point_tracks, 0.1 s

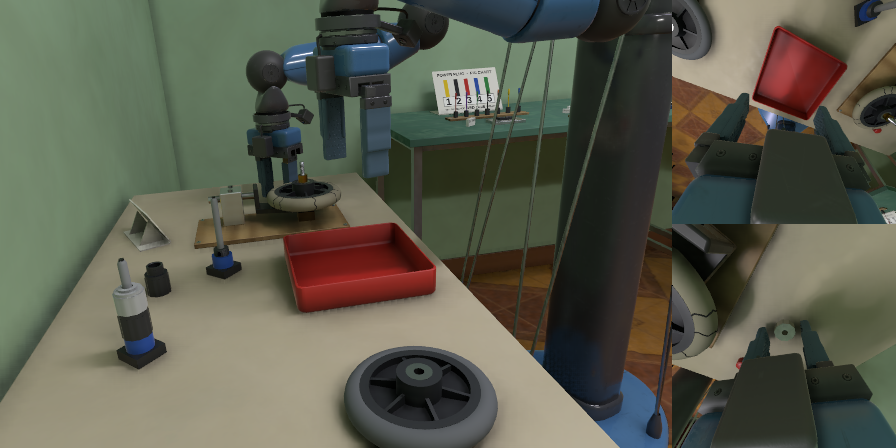R -110 -64 972, 6 93 35, -86 -13 49, 46. L 20 -79 581, 6 93 35, -42 -30 86, 94. Base. Camera 298, -6 -93 -35
0: (272.1, 128.7, 0.930)
1: (292.3, 192.0, 0.956)
2: (265.1, 188.6, 0.989)
10: (347.7, 46.6, 0.539)
11: (332.1, 147.4, 0.630)
12: (376.6, 165.2, 0.532)
base: (0.000, 0.000, 0.000)

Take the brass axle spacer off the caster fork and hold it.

0: (269.9, 105.8, 0.915)
1: (286.9, 170.6, 0.943)
2: (266.3, 168.1, 0.971)
10: (348.2, 46.3, 0.539)
11: (332.5, 147.2, 0.630)
12: (377.1, 164.9, 0.532)
